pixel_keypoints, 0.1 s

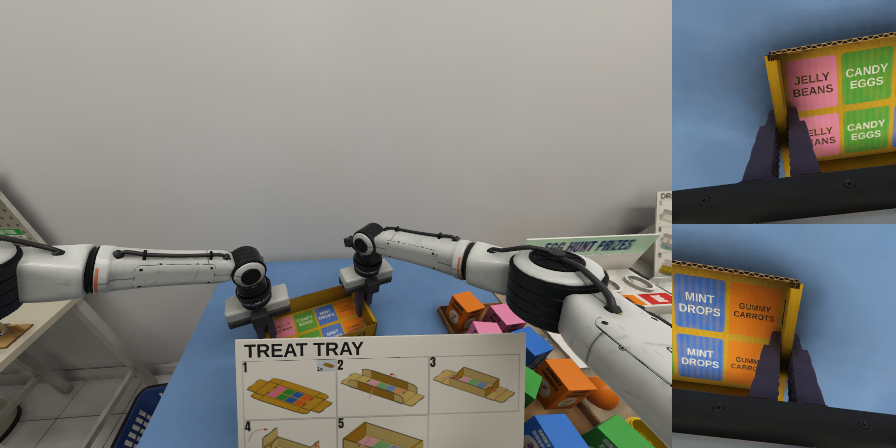R 75 250 650, -1 84 55, 94 -18 29, 9. L -168 298 572, 1 84 54, 94 -20 28, 10. Base. Camera 1375, 0 -84 -54

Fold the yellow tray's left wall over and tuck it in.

R528590512522634511528631508 L427633517439674511431679515 B500500500
